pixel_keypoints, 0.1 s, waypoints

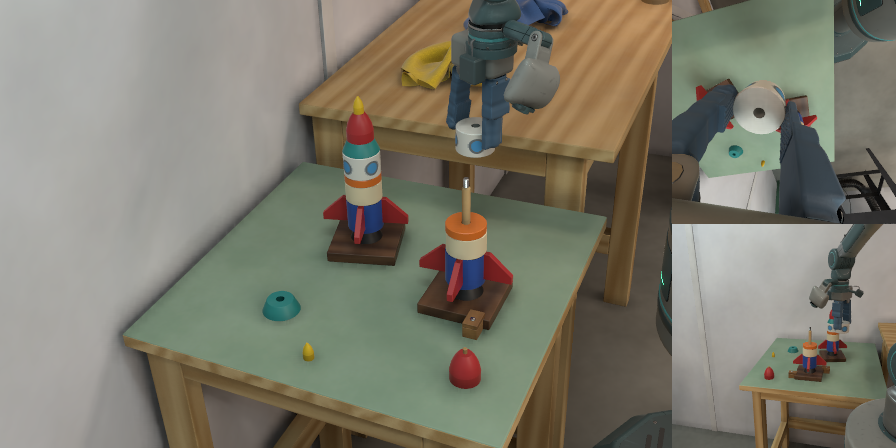R 221 -125 1298, 7 84 54, 57 41 -71, 56. Base. Camera 823, -7 -84 -54

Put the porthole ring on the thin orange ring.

R650250430627367427672382439 B501499500
